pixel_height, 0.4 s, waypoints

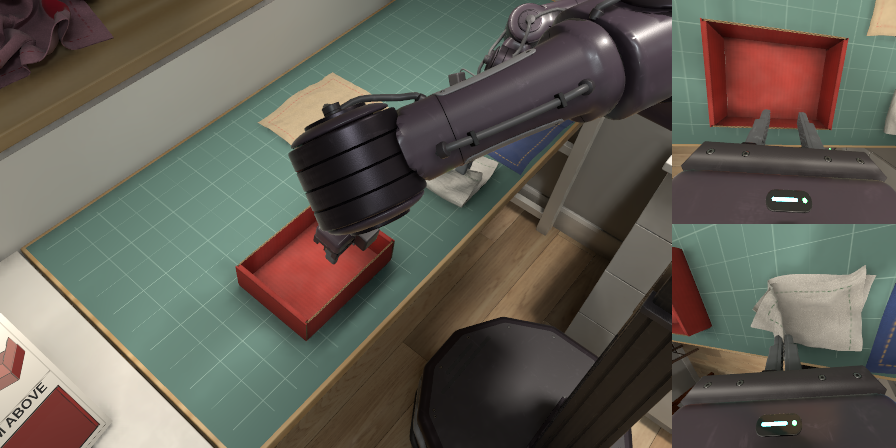R 273 914 854, -24 93 -28, 62 37 69, 3. L 34 864 621, -9 98 20, 67 -9 73, 39. Base. Camera 979, 2 79 61, 100 -3 0

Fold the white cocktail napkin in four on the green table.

R468162057491500508500 L341246115 B500500500
